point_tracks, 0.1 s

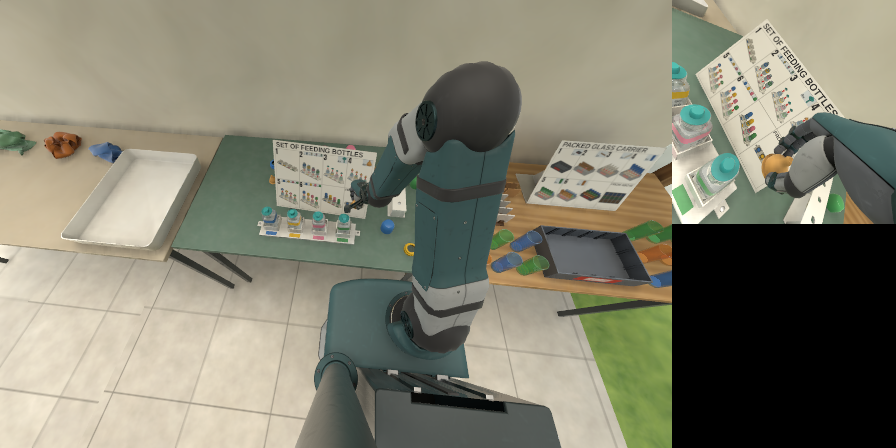R 78 -83 837, 1 46 89, -22 -87 45, 27, tips 15 25 124, 24 66 125, 7 68 125. Base. Camera 904, 0 -47 -88
0: (358.6, 180.9, 0.731)
1: (357.4, 206.1, 0.827)
2: (354.2, 195.8, 0.848)
3: (0.015, 0.025, 0.124)
4: (0.024, 0.066, 0.125)
5: (0.007, 0.068, 0.125)
base: (0.000, 0.000, 0.000)

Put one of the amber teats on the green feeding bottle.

0: (347.8, 187.8, 0.729)
1: (347.5, 210.8, 0.828)
2: (344.7, 203.8, 0.842)
3: (0.016, 0.037, 0.121)
4: (0.023, 0.059, 0.124)
5: (0.006, 0.062, 0.123)
base: (0.000, 0.000, -0.001)
